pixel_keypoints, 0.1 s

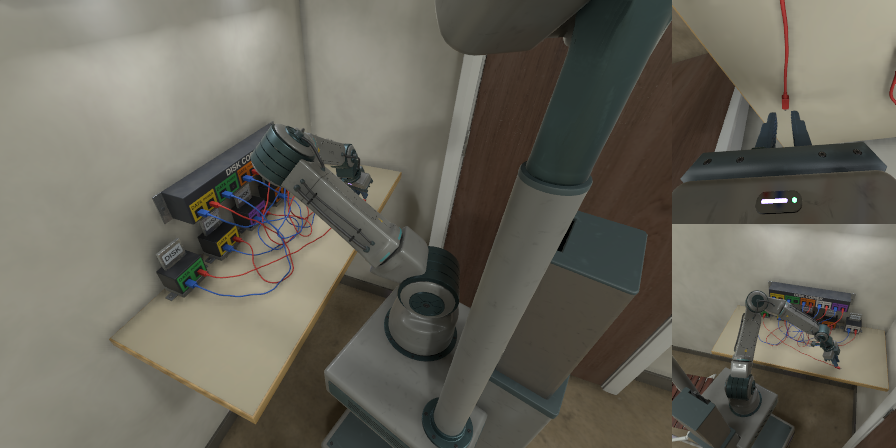R 89 -106 1130, 32 42 85, -83 -31 47, 20. Base. Camera 676, -4 -78 -62

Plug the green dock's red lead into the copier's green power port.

R515430510529459508519454509 B500500500
